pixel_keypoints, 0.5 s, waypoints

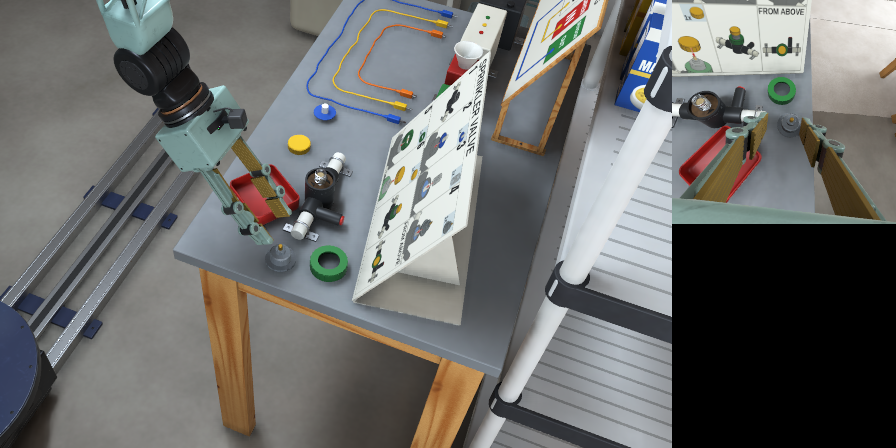R -119 -9 1280, 47 72 52, -41 70 -59, 58. Camera 1083, 6 -63 -78

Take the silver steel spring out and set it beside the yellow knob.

R430305531471364530460397537
